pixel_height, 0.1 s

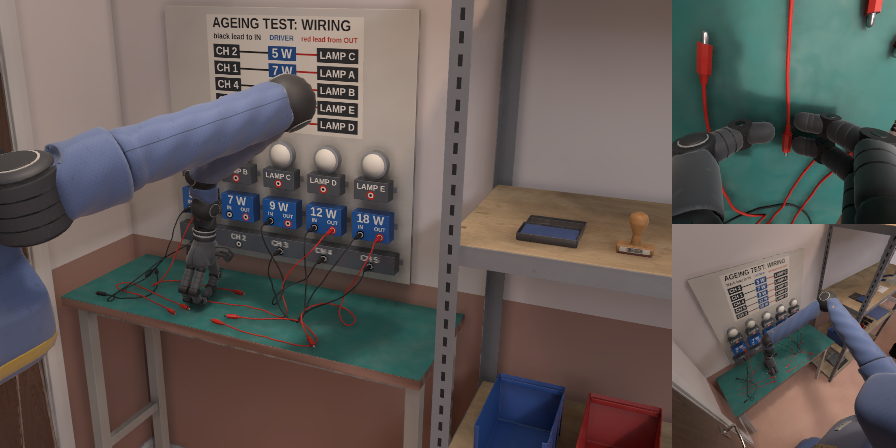R -363 812 1774, -9 100 -1, -36 -4 -93, 20, tips 0 -22 159, 15 20 160, -15 20 160. Base. Camera 817, 0 32 95, 100 0 0

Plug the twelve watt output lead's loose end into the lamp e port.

R199301001501499500499t500500500i500500500m500500500 B500500500
